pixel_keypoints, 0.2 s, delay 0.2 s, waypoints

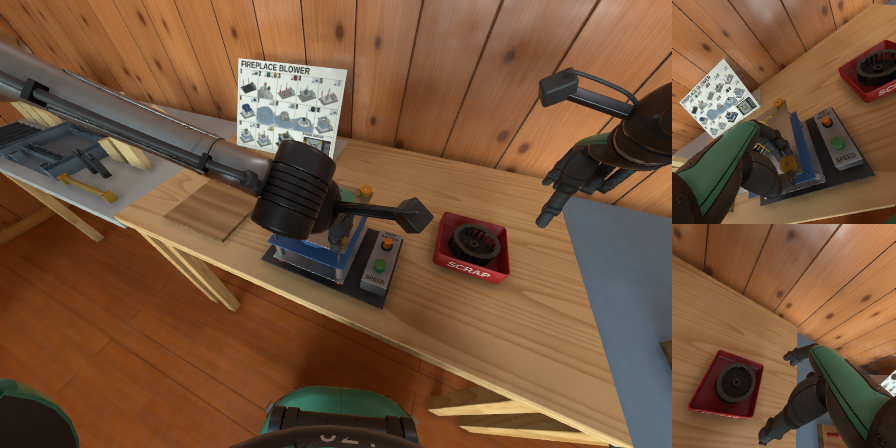R 350 -41 367, 1 66 75, 63 -59 51, 96, tips 15 -12 123, 23 106 124, 6 106 126, -10 40 66, -22 39 60. L 6 26 395, 1 65 76, -22 74 -63, 18, tips 16 -29 124, 24 -62 125, 6 -63 125, -10 -40 59, -21 -40 54. Base. Head 4 41. Camera 481, -1 -66 -75

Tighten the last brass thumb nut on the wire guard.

R780353497706491498716434498t500500500i500500500m500501500r500500500l500500500 L501440497498526514506513484t501485495i498508498m500509496r500499498l500500499 B500500500
